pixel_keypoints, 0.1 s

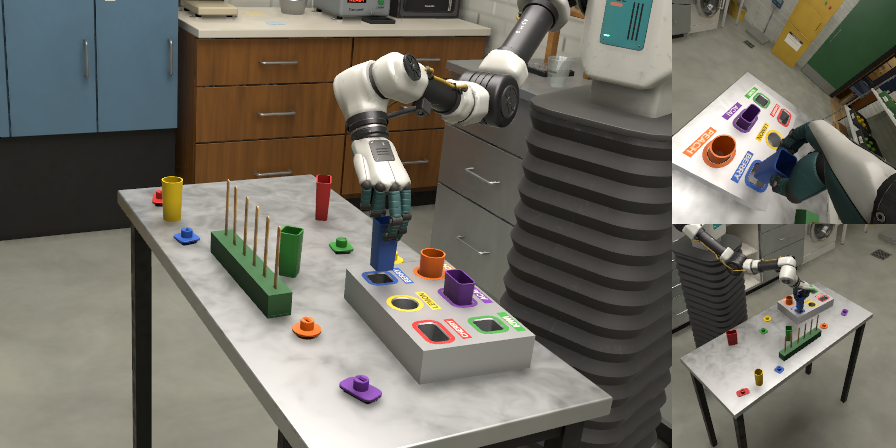R 78 6 1386, -7 93 35, 36 35 -86, 29, tips 15 24 124, 23 68 126, 6 69 125, -10 43 56, -22 42 51. Base. Camera 641, 7 -93 -36

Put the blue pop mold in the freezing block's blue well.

R555399503544504497553515506t501517496i499491498m500492497r500500500l501500500 B500500500
